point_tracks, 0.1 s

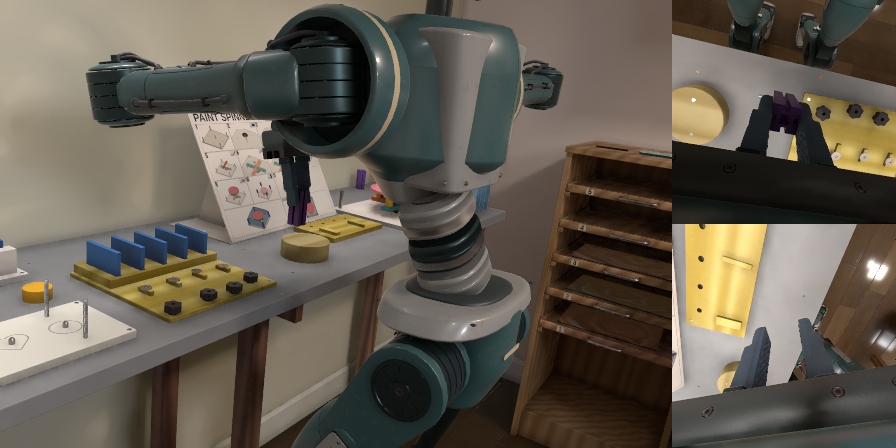R 125 -135 1388, -10 96 25, 99 12 -6, 29. L -66 -46 1074, 10 99 12, -57 15 -81, 23. Base. Camera 389, 10 -96 -25
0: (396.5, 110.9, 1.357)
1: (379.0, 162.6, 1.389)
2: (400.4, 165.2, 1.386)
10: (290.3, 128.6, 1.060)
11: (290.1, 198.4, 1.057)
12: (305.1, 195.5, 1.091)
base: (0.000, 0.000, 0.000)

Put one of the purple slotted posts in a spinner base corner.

0: (396.6, 110.9, 1.357)
1: (379.0, 162.6, 1.389)
2: (400.4, 165.2, 1.386)
10: (290.3, 128.5, 1.060)
11: (291.9, 197.9, 1.061)
12: (303.2, 195.8, 1.087)
base: (0.000, -0.004, 0.000)
